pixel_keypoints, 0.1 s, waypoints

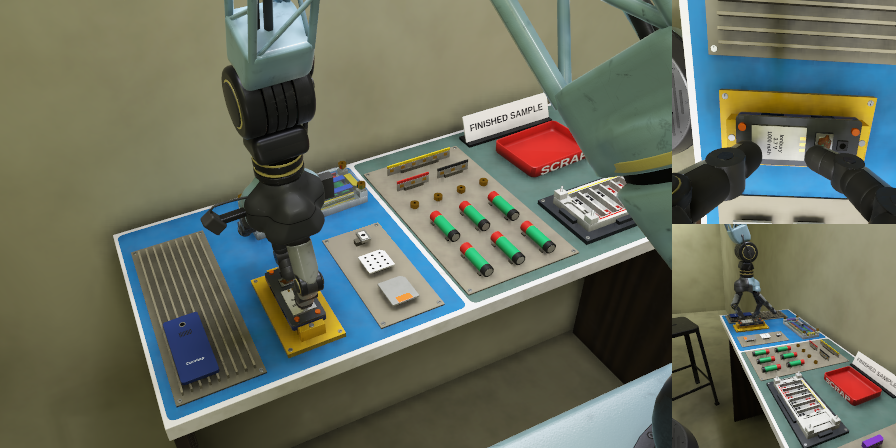R -55 75 885, 7 78 63, -40 -55 73, 34, tips 0 -30 176, 30 124 158, 0 27 178, -30 124 158. Base. Camera 670, -7 -78 -62

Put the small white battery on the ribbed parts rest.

R449486506467610504452570507t500500500i500502499m500499500r500502499 B500500500
